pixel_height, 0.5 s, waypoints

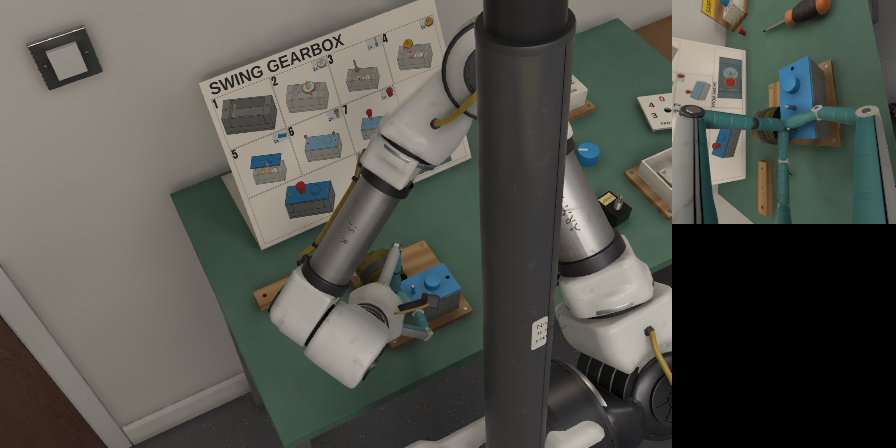R 26 989 638, 23 67 71, -21 74 -63, 4, tips 0 -6 166, 8 4 167, -9 4 168. Base. Camera 1055, -6 79 61, 100 7 0

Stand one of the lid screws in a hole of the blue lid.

R397287066500500500497t500500500i498500500m502500499 B500500500
